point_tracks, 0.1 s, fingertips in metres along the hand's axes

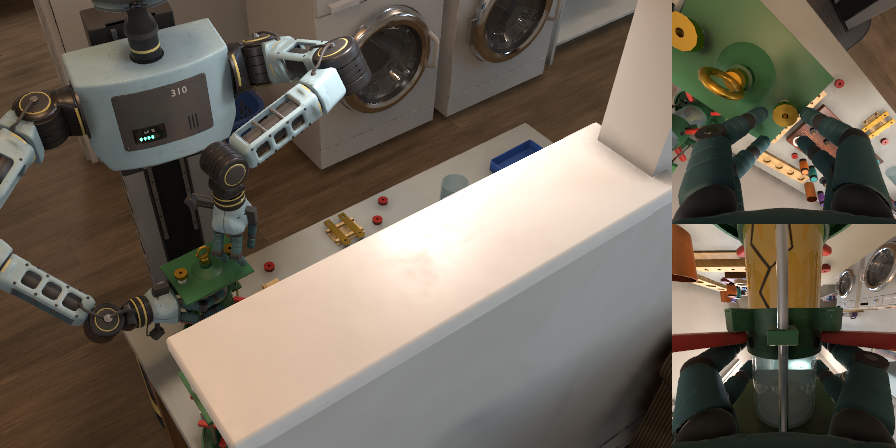R -258 133 1543, 82 -25 52, -56 -58 59, 68, tips 19 -42 131, 19 43 131, -19 38 131, -19 -38 131. L -194 51 1499, 2 70 71, 27 -69 67, 32, tips 18 24 131, 19 -24 131, -19 -24 131, -19 23 131. Base. Camera 1343, -2 -70 -71
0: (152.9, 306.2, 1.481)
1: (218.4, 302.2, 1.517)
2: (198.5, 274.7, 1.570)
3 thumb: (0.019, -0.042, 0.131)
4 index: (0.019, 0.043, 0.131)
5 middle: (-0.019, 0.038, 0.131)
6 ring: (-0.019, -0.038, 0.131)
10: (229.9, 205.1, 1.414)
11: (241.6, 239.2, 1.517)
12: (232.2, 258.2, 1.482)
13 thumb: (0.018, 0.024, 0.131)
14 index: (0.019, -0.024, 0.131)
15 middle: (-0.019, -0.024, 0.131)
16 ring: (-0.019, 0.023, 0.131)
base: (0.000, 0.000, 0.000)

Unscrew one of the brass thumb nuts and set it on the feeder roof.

0: (152.9, 306.3, 1.481)
1: (216.7, 299.7, 1.522)
2: (200.2, 276.8, 1.565)
3 thumb: (0.018, -0.008, 0.123)
4 index: (0.021, -0.006, 0.114)
5 middle: (-0.017, -0.009, 0.113)
6 ring: (-0.017, 0.008, 0.115)
10: (229.1, 206.4, 1.410)
11: (242.2, 242.7, 1.509)
12: (230.2, 257.1, 1.483)
13 thumb: (0.018, 0.019, 0.131)
14 index: (0.019, -0.020, 0.131)
15 middle: (-0.019, -0.019, 0.131)
16 ring: (-0.019, 0.019, 0.131)
